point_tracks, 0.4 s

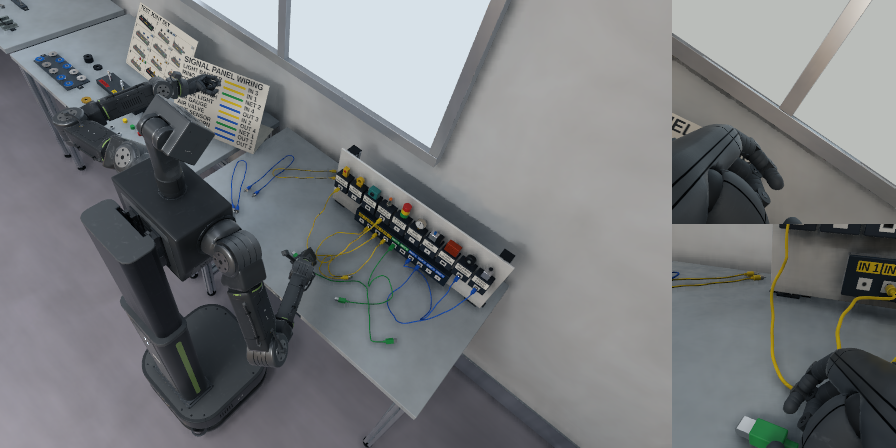R -140 120 1617, -51 12 85, 71 -51 49, 14, tips 14 21 90, 15 58 92, 5 36 63, -8 34 55, -18 33 50. L -414 -482 1558, 92 32 23, -12 79 -61, 14, tips 14 -21 90, 14 -58 91, 5 -37 62, -9 -33 56, -18 -33 50. Base. Camera 1390, 13 -60 -79
0: (312.2, 253.6, 1.515)
1: (293.8, 257.9, 1.609)
2: (300.7, 253.0, 1.625)
3: (0.014, 0.021, 0.090)
4: (0.015, 0.058, 0.092)
5: (0.005, 0.036, 0.063)
6: (-0.008, 0.034, 0.055)
7: (-0.018, 0.033, 0.050)
10: (185.6, 74.6, 1.530)
11: (217.7, 91.0, 1.548)
12: (220.4, 85.3, 1.568)
13: (0.014, -0.021, 0.090)
14: (0.014, -0.058, 0.091)
15: (0.005, -0.037, 0.062)
16: (-0.009, -0.033, 0.056)
17: (-0.018, -0.033, 0.050)
base: (0.000, 0.000, 0.000)

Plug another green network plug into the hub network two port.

0: (310.6, 254.9, 1.534)
1: (292.1, 259.5, 1.627)
2: (298.8, 254.4, 1.644)
3: (0.014, 0.020, 0.090)
6: (-0.009, 0.034, 0.055)
10: (185.5, 74.6, 1.530)
11: (217.6, 91.0, 1.548)
12: (220.3, 85.3, 1.568)
13: (0.014, -0.021, 0.091)
15: (0.005, -0.037, 0.063)
